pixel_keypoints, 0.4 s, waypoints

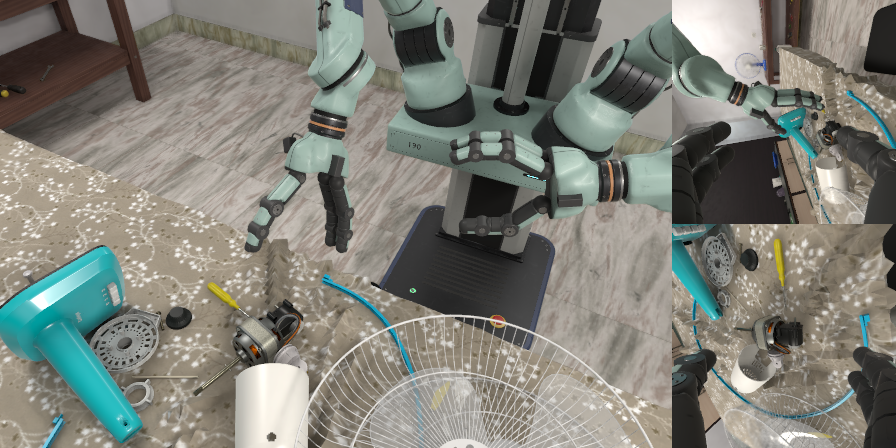R -60 26 855, -25 94 24, 71 1 70, 152, tips 0 -89 176, 15 89 178, -15 88 178. L 202 -52 790, -95 5 29, 23 75 62, 120, tips 0 72 177, 15 -70 178, -15 -71 178. Camera 777, -1 -73 -68

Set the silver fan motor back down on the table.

R479418501t500500500i500500500m500500500 L715440500634501502627389498t500501500i500500500m500500500
